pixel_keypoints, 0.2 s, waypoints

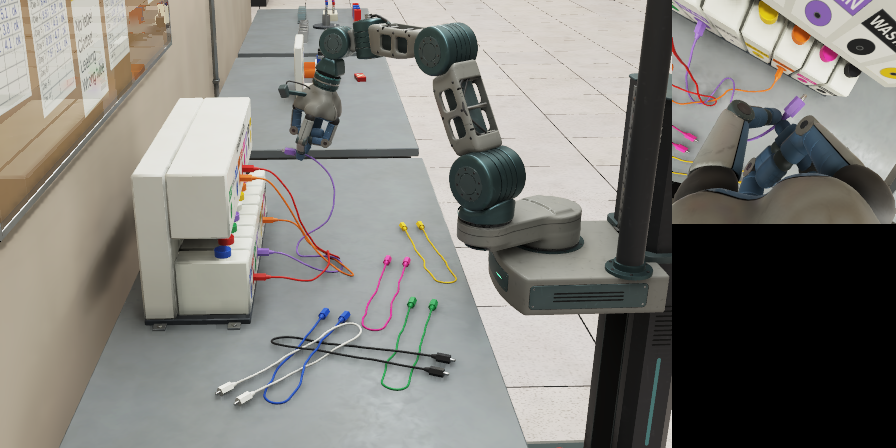R -74 -164 2003, -31 88 37, 26 -30 92, 0, tips 0 -17 155, -23 0 94, 0 -3 148, 15 0 122. Base. Camera 789, -1 -93 -37

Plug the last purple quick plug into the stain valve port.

R460314491443390489443386489t500510495i499500504m500492495r507500489 B500500500
